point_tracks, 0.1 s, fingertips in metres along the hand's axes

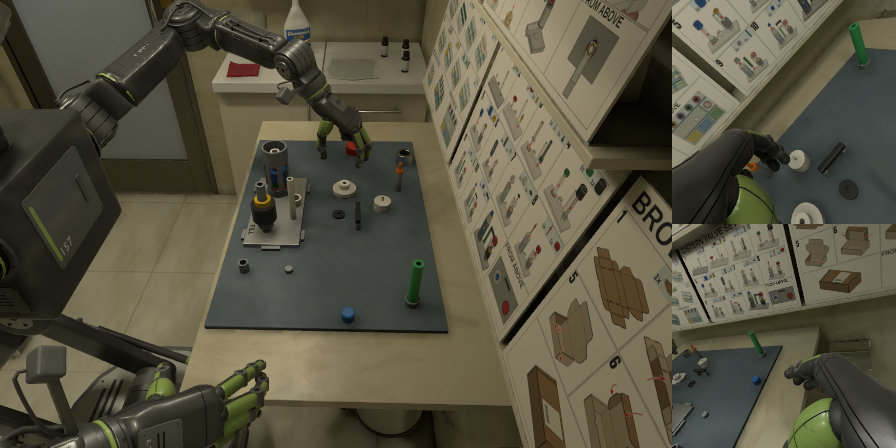R -153 181 539, 1 -12 99, 100 2 -1, 96, tips 15 -12 123, 21 106 124, 4 106 125, -13 107 122, -28 104 102. L 13 -147 962, 0 75 66, -95 -21 23, 68, tips 15 -5 125, 24 -88 126, 6 -88 126, -10 -40 66, -21 -39 60. Base. Camera 674, 0 -74 -67
0: (173.6, 427.2, 0.420)
1: (163.3, 369.2, 0.539)
2: (257.4, 371.0, 0.538)
3 thumb: (0.015, -0.012, 0.123)
4 index: (0.021, 0.106, 0.124)
5 middle: (0.004, 0.106, 0.125)
6 ring: (-0.013, 0.107, 0.122)
7 little: (-0.028, 0.104, 0.102)
10: (341.2, 105.5, 0.883)
11: (322.0, 152.8, 0.972)
12: (360.0, 159.6, 0.952)
13 thumb: (0.015, -0.005, 0.125)
14 index: (0.024, -0.088, 0.126)
15 middle: (0.006, -0.088, 0.126)
16 ring: (-0.010, -0.040, 0.066)
17 little: (-0.021, -0.039, 0.060)
base: (0.000, 0.000, 0.000)

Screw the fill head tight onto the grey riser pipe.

0: (173.7, 427.2, 0.420)
1: (163.4, 369.1, 0.539)
2: (257.5, 370.9, 0.538)
10: (353.9, 114.0, 0.888)
11: (332.9, 163.2, 0.970)
12: (372.6, 163.8, 0.967)
13 thumb: (0.015, -0.005, 0.124)
14 index: (0.024, -0.089, 0.126)
15 middle: (0.006, -0.089, 0.126)
17 little: (-0.021, -0.039, 0.059)
